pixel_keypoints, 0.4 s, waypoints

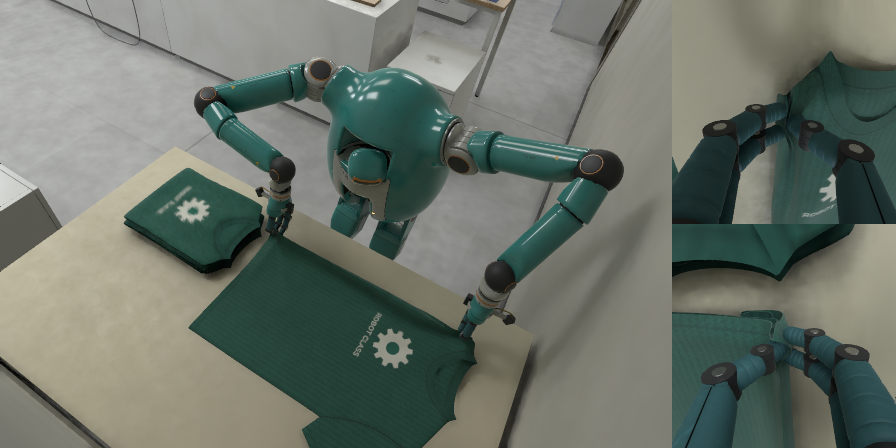R -180 22 1326, -15 71 68, 49 -55 68, 0, tips 0 -5 145, 12 7 146, -12 7 146. L 343 287 1159, -15 71 69, -49 55 -68, 0, tips 0 11 146, 12 -6 147, -12 -6 146. Base. Camera 1098, 9 -64 -76

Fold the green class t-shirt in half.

R450462531445506530449501530t500531478i500476486m500475486 L646610535629651534631644533t500467479i500526485m500524486
